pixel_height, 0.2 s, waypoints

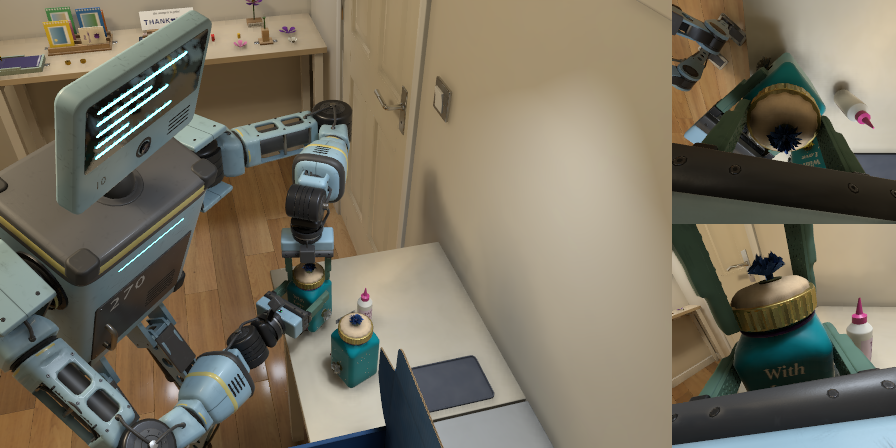R -56 1022 951, 58 0 81, 81 0 -58, 80. L -55 974 953, 0 100 1, 100 0 2, 72. Base. Camera 1139, 0 65 76, 100 -1 0

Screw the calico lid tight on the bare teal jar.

R307288116500500499490 L308272166499499500497 B500500500
